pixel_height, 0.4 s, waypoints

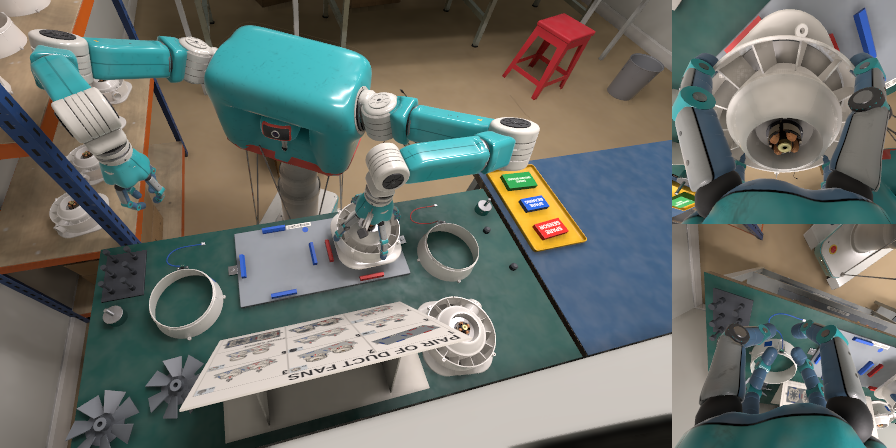R -368 587 428, 1 100 1, 98 -1 -22, 28, tips 0 -21 123, 20 0 123, 0 21 123, -20 0 123. L 120 670 417, -2 100 -2, -92 -3 -39, 126, tips 0 81 117, 81 0 117, 0 -80 117, -81 0 117. Base. Camera 764, 5 84 54, 100 -6 0

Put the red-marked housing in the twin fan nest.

R145196177t500500500i501500500m500501500r499500500 L365236057499500500500t500474508i464500509m500536509r536500509 B500500500
